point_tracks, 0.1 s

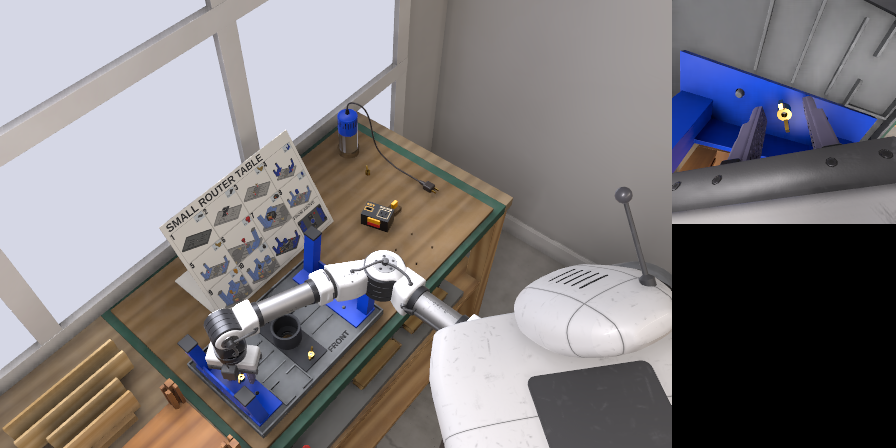R -219 352 1448, 4 62 78, 99 10 -13, 42. Base. Camera 1392, -4 -62 -78
0: (231.2, 351.4, 1.354)
1: (227.2, 373.7, 1.452)
2: (253.0, 377.1, 1.444)
base: (0.000, 0.000, 0.000)

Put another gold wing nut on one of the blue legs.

0: (233.4, 350.3, 1.349)
1: (229.2, 372.8, 1.447)
2: (255.2, 376.2, 1.439)
